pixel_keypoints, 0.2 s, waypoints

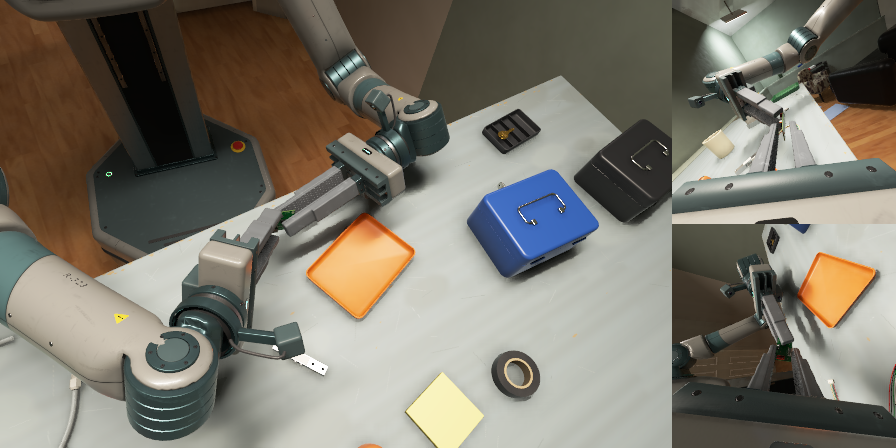R -90 7 580, 18 -48 86, -16 84 51, 29. L -69 -6 608, -80 56 -24, -56 -52 65, 22. Camera 621, 9 -47 -88

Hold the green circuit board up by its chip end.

R399586500434497513433515487 L513428499441484499455507499
